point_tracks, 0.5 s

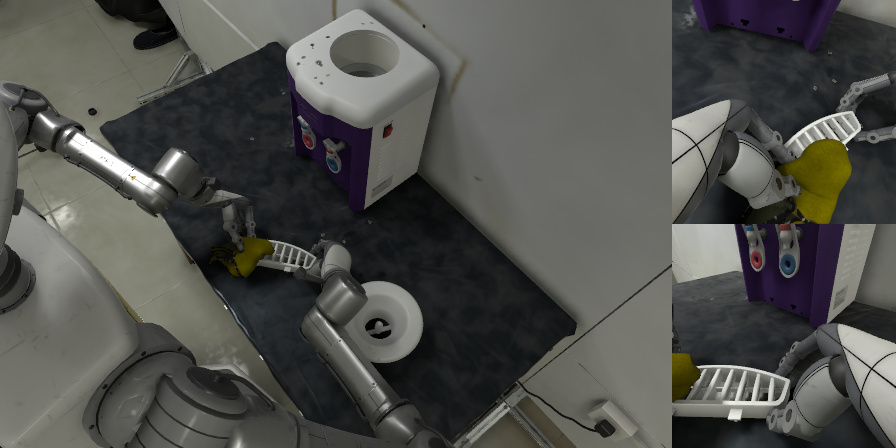R -57 91 1185, -52 21 83, 44 -76 47, 35, tips 14 24 134, 25 76 135, 7 75 135, -11 68 131. L -204 42 1182, 27 94 23, -50 34 -80, 8, tips 15 -30 136, 26 -54 136, 10 -56 138, -11 -47 129. Base. Camera 1088, 1 -52 -85
0: (337.6, 254.2, 1.086)
1: (304.7, 272.0, 1.172)
2: (315.7, 253.1, 1.198)
3: (0.014, 0.024, 0.134)
4: (0.025, 0.076, 0.135)
5: (0.007, 0.075, 0.135)
6: (-0.011, 0.068, 0.131)
10: (229.9, 191.8, 1.154)
11: (242.4, 243.5, 1.170)
12: (250.3, 239.0, 1.193)
13: (0.015, -0.030, 0.136)
14: (0.026, -0.054, 0.136)
15: (0.010, -0.056, 0.138)
16: (-0.011, -0.047, 0.129)
base: (0.000, 0.000, 0.000)

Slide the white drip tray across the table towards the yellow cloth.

0: (338.3, 254.2, 1.086)
1: (306.9, 269.3, 1.176)
2: (314.9, 255.5, 1.195)
3: (0.012, 0.037, 0.132)
4: (0.024, 0.068, 0.134)
5: (0.007, 0.071, 0.134)
10: (241.9, 194.6, 1.158)
11: (255.2, 245.5, 1.177)
12: (260.6, 242.3, 1.193)
13: (0.021, -0.074, 0.118)
14: (0.019, -0.032, 0.125)
15: (0.005, -0.041, 0.129)
16: (-0.011, -0.046, 0.129)
base: (0.000, 0.000, 0.001)
